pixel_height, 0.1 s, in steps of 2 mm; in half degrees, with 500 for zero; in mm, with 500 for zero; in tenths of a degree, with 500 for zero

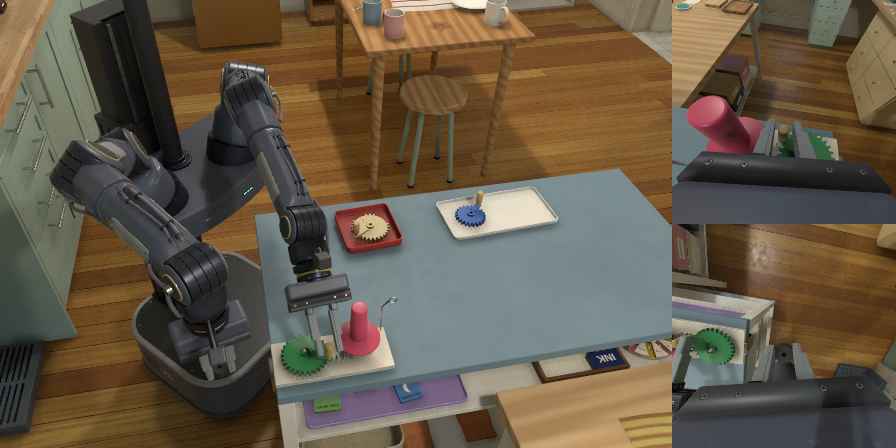R -195 814 545, 1 100 -1, -90 0 -43, 25. L -19 859 616, 21 61 -77, -96 0 -27, 24. Base. Camera 1786, -1 68 74, 100 1 0

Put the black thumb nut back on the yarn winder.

R220366486500500500475 L326334475500500500511 B500500500
